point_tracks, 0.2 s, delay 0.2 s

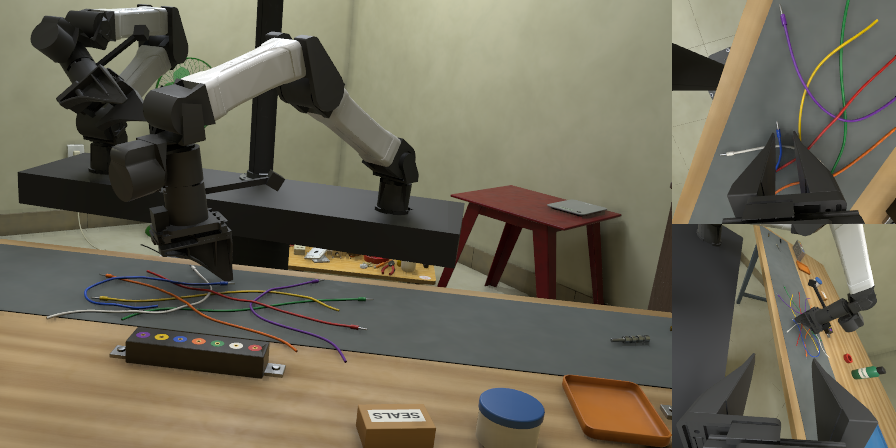R -358 -208 1250, 56 73 -38, -30 -25 -92, 75. L -164 69 1040, 6 94 35, 43 29 -85, 24. Camera 396, 9 -96 -28
0: (104.3, 62.0, 1.296)
1: (148.2, 116.1, 1.294)
2: (118.1, 94.4, 1.206)
10: (214.9, 192.2, 0.998)
11: (228.8, 274.8, 1.021)
12: (219.9, 264.5, 1.059)

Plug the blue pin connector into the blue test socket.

10: (214.8, 200.7, 1.012)
11: (229.5, 281.6, 1.035)
12: (220.2, 271.2, 1.073)
